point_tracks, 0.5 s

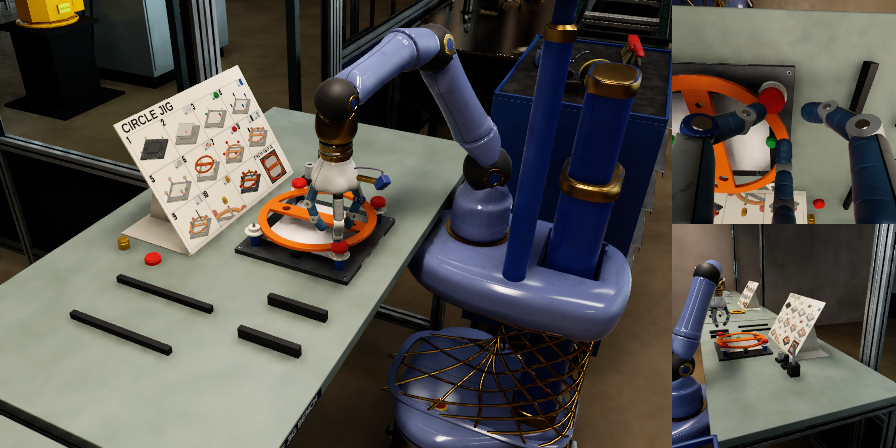R -1 6 1178, -1 85 53, -81 31 -50, 38, tips 0 -27 147, 24 13 147, -23 13 147. Base. Camera 747, 0 -85 -53
0: (334.8, 169.2, 1.115)
1: (346.8, 221.3, 1.193)
2: (321.8, 230.9, 1.164)
3: (0.000, -0.027, 0.147)
4: (0.024, 0.013, 0.147)
5: (-0.023, 0.013, 0.147)
base: (0.000, 0.000, 0.000)

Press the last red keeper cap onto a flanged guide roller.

0: (334.6, 169.6, 1.114)
1: (346.6, 221.7, 1.193)
2: (321.7, 231.3, 1.164)
4: (0.023, 0.013, 0.147)
5: (-0.024, 0.013, 0.146)
base: (0.000, 0.056, 0.000)
